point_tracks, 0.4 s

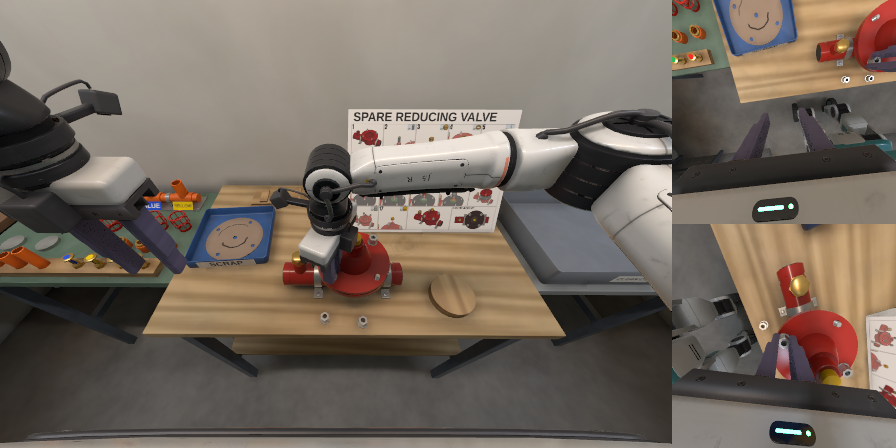R -9 106 488, 0 66 75, 43 -67 60, 18. L -270 58 334, 0 67 74, 100 0 0, 55. Base. Head 0 48. Camera 565, 0 -67 -74
0: (329.7, 237.9, 0.398)
1: (326.7, 279.0, 0.477)
2: (334.5, 264.9, 0.500)
10: (88.5, 202.8, 0.245)
11: (179.3, 262.2, 0.334)
12: (129.2, 262.1, 0.334)
base: (0.000, 0.000, 0.000)
head: (0.001, 0.837)

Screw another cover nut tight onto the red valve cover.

0: (329.8, 238.8, 0.401)
1: (327.5, 275.9, 0.485)
2: (333.9, 269.9, 0.495)
10: (88.8, 202.8, 0.245)
11: (179.5, 262.1, 0.334)
12: (129.5, 262.1, 0.334)
